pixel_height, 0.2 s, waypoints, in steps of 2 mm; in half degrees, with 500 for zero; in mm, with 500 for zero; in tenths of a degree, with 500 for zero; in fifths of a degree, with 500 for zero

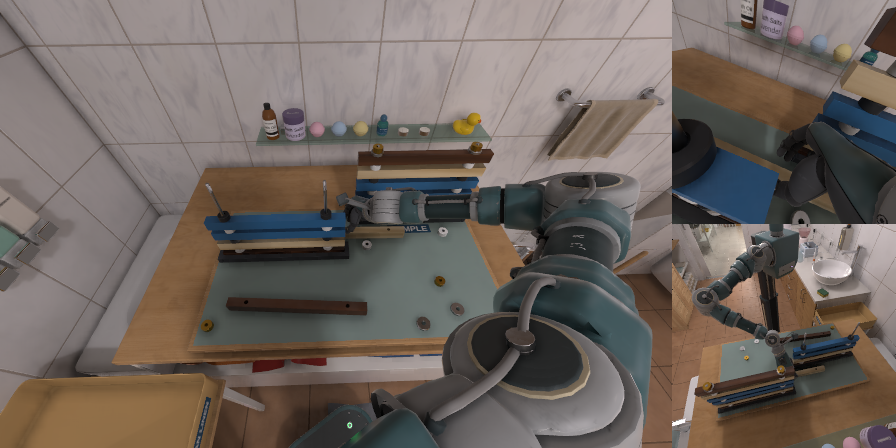R 36 593 504, -34 94 0, -1 0 100, 32, tips 15 24 125, 24 70 125, 7 70 126, -10 40 66, -21 39 59. Base. Head -32 50. Camera 1518, 0 76 65, 100 0 0

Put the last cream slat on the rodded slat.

R347227451500498500499t500501499i500500500m500500500r500500500l500500499 B500500500
